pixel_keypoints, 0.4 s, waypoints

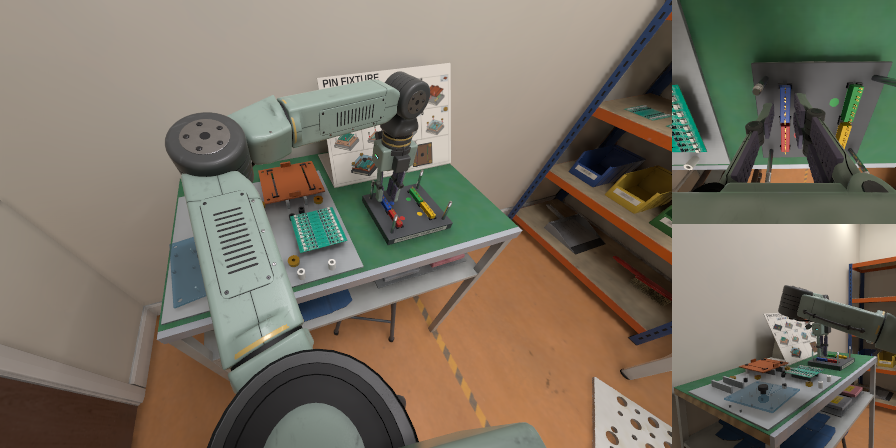R 133 -81 660, 1 67 75, 95 -23 19, 25. Base. Camera 503, 0 -67 -74

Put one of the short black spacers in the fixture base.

R541378428527445438544441438
